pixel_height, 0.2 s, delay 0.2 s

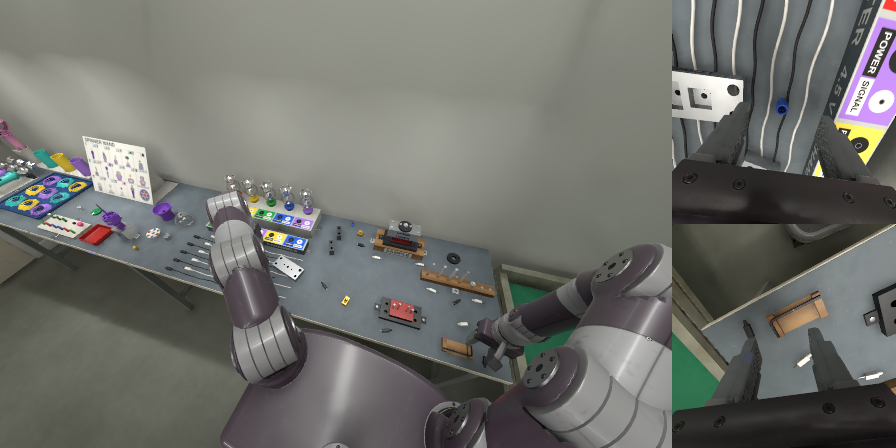R 427 739 157, -1 100 0, -84 -1 55, 50. L -351 807 561, 0 100 0, 28 0 96, 70. Base. Camera 869, 0 76 65, 100 0 0

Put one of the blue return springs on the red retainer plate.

R479345131500500500500 L256250036500500500459 B500500500
